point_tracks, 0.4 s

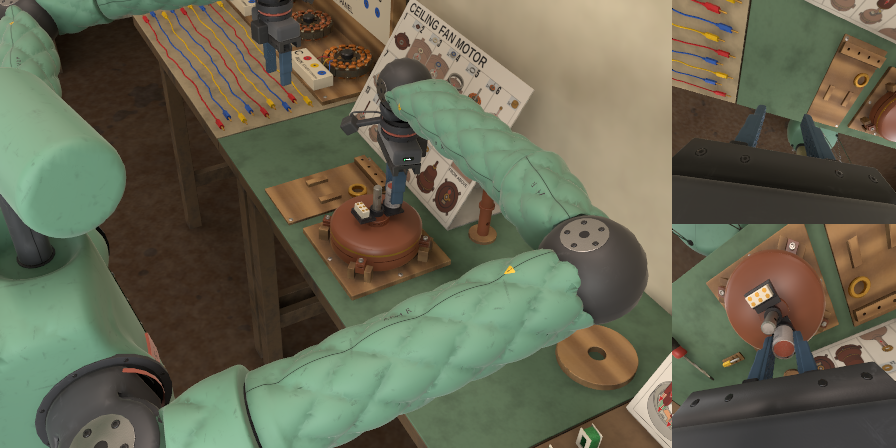R 102 -58 1367, -3 77 64, -20 -63 75, 26. L -113 -298 1534, 0 77 64, 52 55 -65, 50. Camera 963, -1 -76 -65
0: (399.0, 132.1, 1.291)
1: (396.6, 198.0, 1.350)
2: (389.9, 182.4, 1.384)
10: (274.1, 14.0, 1.457)
11: (286.0, 78.9, 1.511)
12: (269.1, 64.0, 1.557)

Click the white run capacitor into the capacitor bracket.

0: (395.1, 132.2, 1.288)
1: (396.3, 200.1, 1.343)
2: (387.5, 179.4, 1.388)
10: (274.0, 13.7, 1.457)
11: (285.9, 78.6, 1.511)
12: (268.9, 63.7, 1.557)
